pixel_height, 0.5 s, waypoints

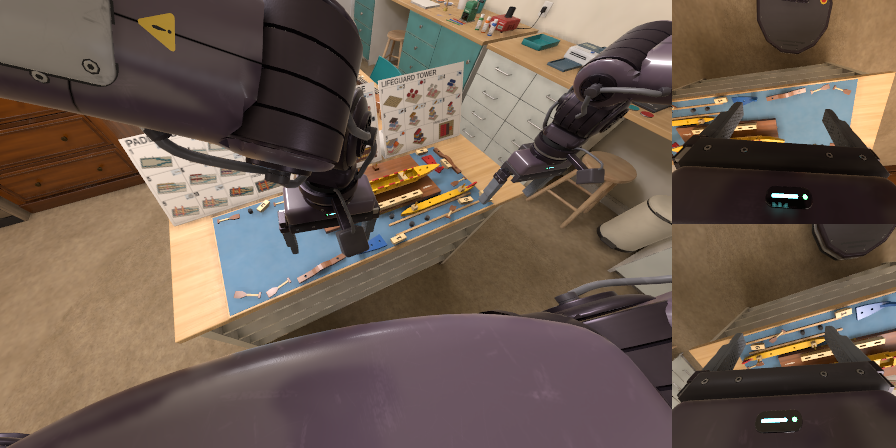R 412 410 353, 0 100 0, -98 0 -20, 110. L -9 330 185, 0 100 0, -98 0 -20, 110. Base. Camera 684, 0 84 55, 100 0 0

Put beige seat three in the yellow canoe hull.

R507193271500500500500 L332237353500500500500 B527413537
